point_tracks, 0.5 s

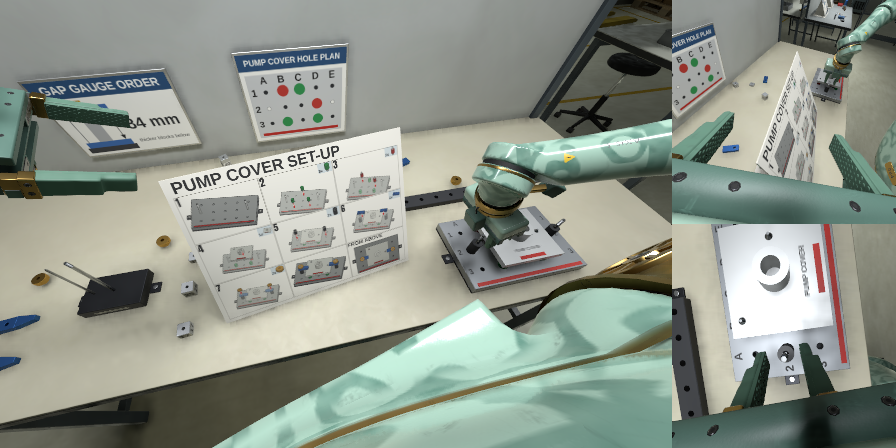R 316 22 542, 32 48 82, 28 77 -57, 36. L -261 -93 307, 78 -9 61, 45 77 -45, 110. Base. Camera 1391, 0 -59 -80
0: (494.4, 202.3, 0.444)
1: (475.6, 223.1, 0.558)
2: (491.6, 243.9, 0.526)
10: (-51.3, 134.0, 0.233)
11: (122.8, 184.1, 0.278)
12: (116.3, 115.3, 0.337)
base: (0.000, 0.000, 0.000)

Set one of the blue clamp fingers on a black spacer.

0: (487.0, 164.7, 0.444)
1: (449.6, 185.3, 0.572)
2: (490.9, 207.9, 0.533)
10: (-51.6, 134.1, 0.233)
11: (122.6, 184.2, 0.278)
12: (116.1, 115.3, 0.337)
